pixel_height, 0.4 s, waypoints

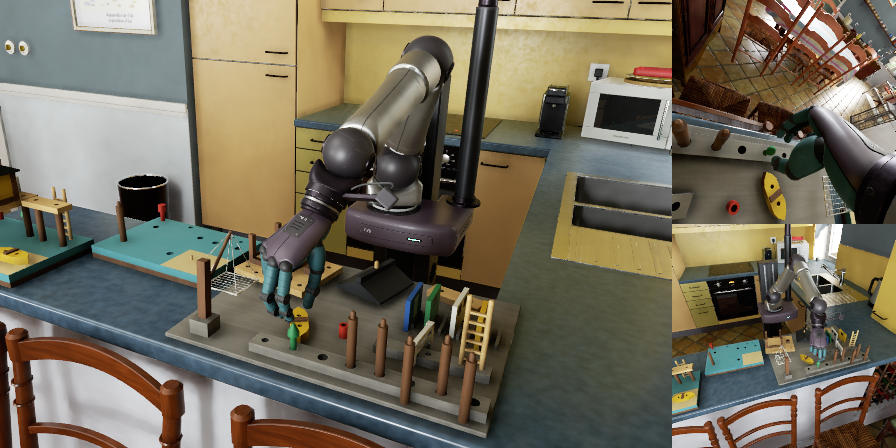R -44 399 690, 0 100 0, -70 0 -71, 29, tips 14 25 124, 24 68 126, 6 69 125, -10 41 66, -22 40 59. Base. Camera 496, 1 36 93, 100 -3 0

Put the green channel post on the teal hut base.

R294323066500499500499t500500500i500500500m500500500r500500500l501500499 B500500500
